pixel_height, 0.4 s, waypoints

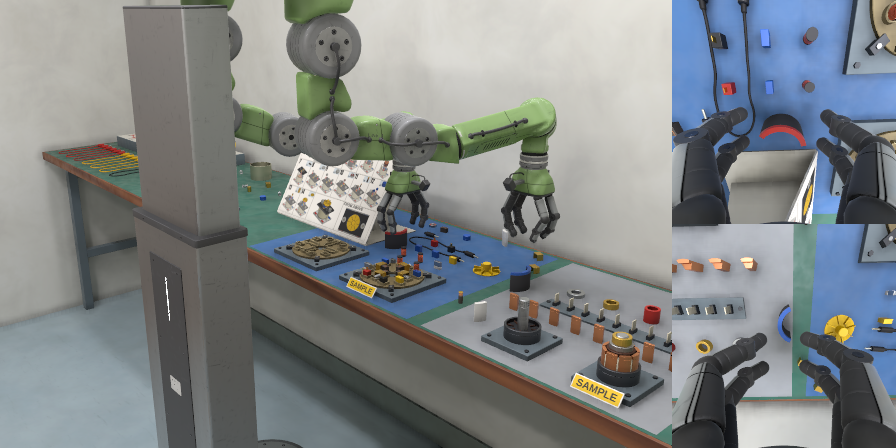R 423 505 1503, 0 100 0, -64 0 77, 36, tips 18 -26 146, 18 26 147, -18 26 147, -18 -26 146. L 168 572 1779, 0 100 0, -81 0 -58, 80, tips 18 47 147, 18 -48 147, -18 -49 147, -18 48 147. Base. Camera 641, 0 30 95, 100 2 0

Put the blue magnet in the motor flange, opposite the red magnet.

R528231136500500500499t500500500i500501500m500501500r500500500 L402222076499546501468t500485500i500520500m500519500r500481500 B500500500
